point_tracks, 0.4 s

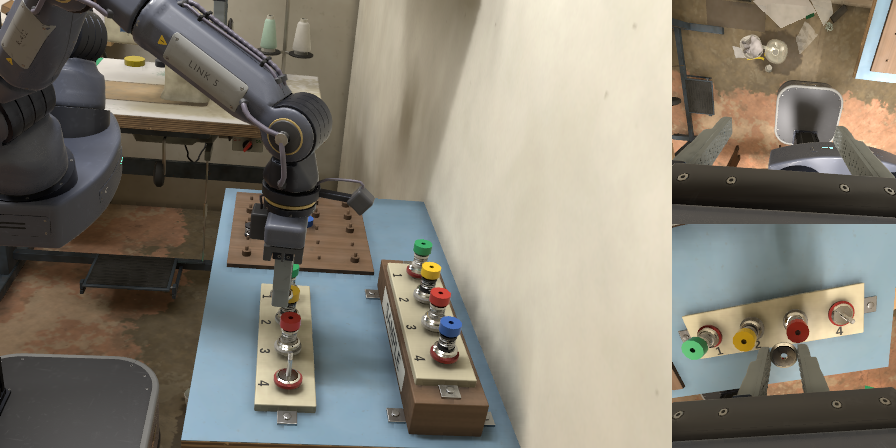R -70 85 919, -11 88 46, -3 46 -89, 29. L -235 -403 1440, -11 88 46, 9 47 -88, 110. Base. Camera 1451, 11 -88 -46
0: (288.6, 205.8, 0.864)
1: (282.7, 278.3, 0.941)
2: (279.1, 298.6, 0.898)
10: (221.5, -37.4, 1.385)
11: (217.5, 32.1, 1.383)
12: (221.2, 17.9, 1.497)
base: (0.000, 0.000, 0.000)

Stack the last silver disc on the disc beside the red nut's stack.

0: (298.7, 245.0, 0.800)
1: (290.4, 321.6, 0.873)
2: (290.6, 341.9, 0.837)
10: (221.5, -37.3, 1.385)
11: (217.6, 32.1, 1.383)
12: (221.3, 18.0, 1.497)
